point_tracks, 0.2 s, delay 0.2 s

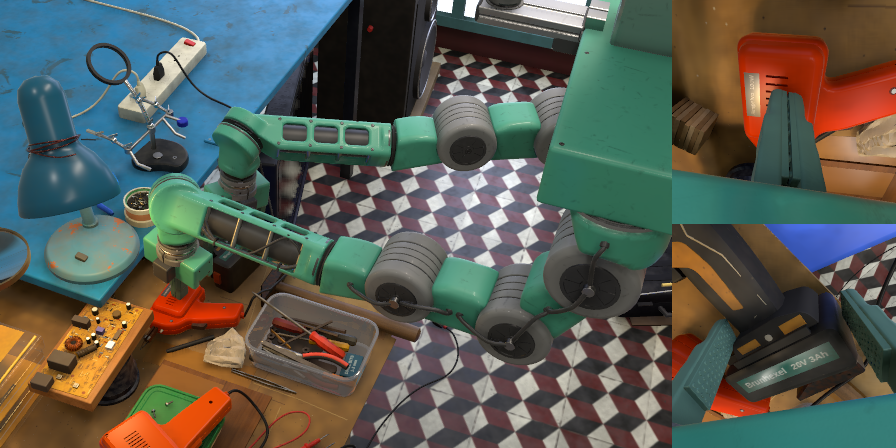R -194 36 1650, -14 77 62, 80 -28 53, 91. L -273 126 1549, -11 65 75, 82 49 -30, 0. Base. Camera 1204, 4 -73 -68
0: (235.6, 191.4, 1.576)
1: (204.9, 251.5, 1.621)
2: (256.1, 233.8, 1.680)
10: (177.1, 252.1, 1.459)
11: (183.0, 298.2, 1.546)
12: (174.3, 292.3, 1.552)
base: (0.000, 0.000, 0.000)

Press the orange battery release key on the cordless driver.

0: (236.7, 190.8, 1.578)
1: (206.7, 251.0, 1.624)
2: (257.4, 233.3, 1.682)
10: (177.5, 258.5, 1.463)
11: (183.7, 304.2, 1.550)
12: (175.0, 298.3, 1.556)
